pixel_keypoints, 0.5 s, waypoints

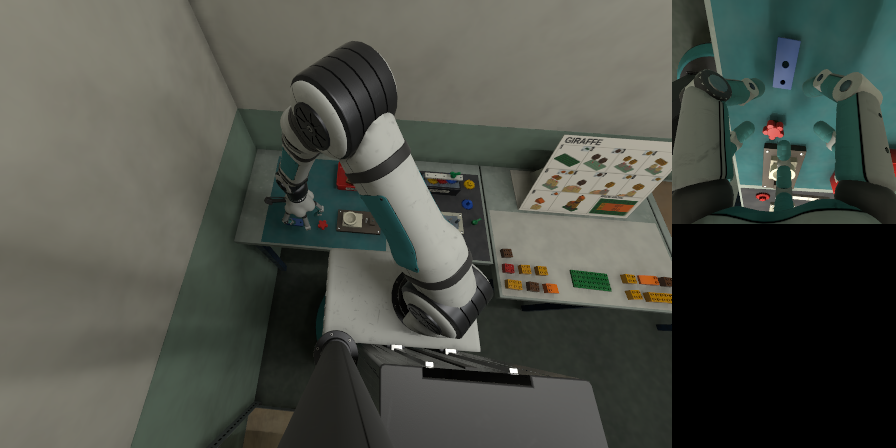R -119 -34 909, 1 37 93, 79 -57 23, 74, tips 0 -45 146, 42 -14 146, 27 36 146, -27 36 147, -43 -14 147. Base. Camera 1689, 0 -37 -93

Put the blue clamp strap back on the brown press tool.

R455468531448500528473480527t500500500i500500500m500500500r499501500 B500500500
